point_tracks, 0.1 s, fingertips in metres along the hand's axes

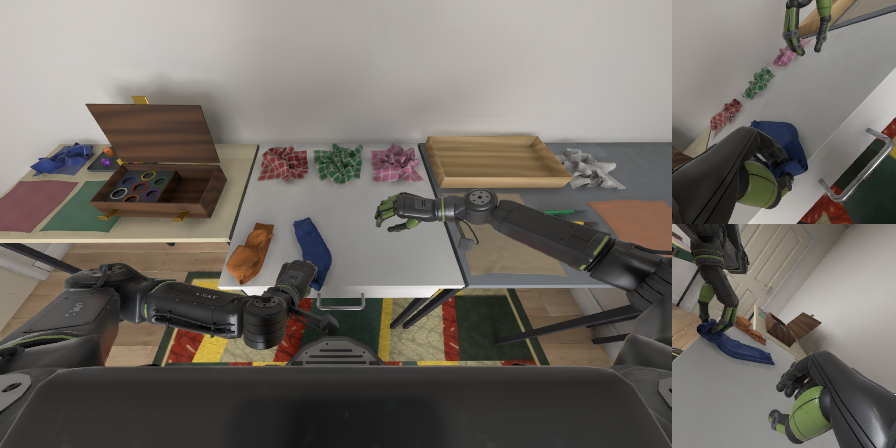R 138 4 620, -47 40 78, -85 -45 -28, 24, tips 15 27 124, 21 66 125, 4 67 125, -13 67 122, -27 68 110. L -71 160 578, 2 47 88, -23 86 -45, 5, tips 16 -45 121, 21 -63 124, 4 -66 124, -12 -62 122, -28 -64 109. Base. Head 0 55. Camera 1362, 0 -57 -82
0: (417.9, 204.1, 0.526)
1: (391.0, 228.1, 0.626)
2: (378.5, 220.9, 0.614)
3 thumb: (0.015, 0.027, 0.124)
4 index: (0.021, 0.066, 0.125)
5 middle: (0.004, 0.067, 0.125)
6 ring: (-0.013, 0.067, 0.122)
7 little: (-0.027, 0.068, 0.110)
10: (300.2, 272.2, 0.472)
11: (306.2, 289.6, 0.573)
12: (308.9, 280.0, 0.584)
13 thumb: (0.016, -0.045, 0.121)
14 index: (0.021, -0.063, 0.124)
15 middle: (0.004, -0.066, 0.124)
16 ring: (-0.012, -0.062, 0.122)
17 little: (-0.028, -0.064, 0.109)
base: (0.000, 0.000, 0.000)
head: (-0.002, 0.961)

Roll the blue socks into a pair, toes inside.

0: (417.9, 204.1, 0.526)
1: (391.0, 228.0, 0.626)
2: (378.5, 220.8, 0.614)
6 ring: (-0.012, 0.067, 0.122)
7 little: (-0.027, 0.069, 0.110)
10: (302.5, 265.0, 0.482)
11: (306.5, 288.8, 0.573)
12: (308.9, 281.5, 0.585)
13 thumb: (0.017, -0.052, 0.118)
14 index: (0.021, -0.056, 0.123)
15 middle: (0.004, -0.065, 0.123)
16 ring: (-0.012, -0.063, 0.122)
head: (-0.004, 0.961)
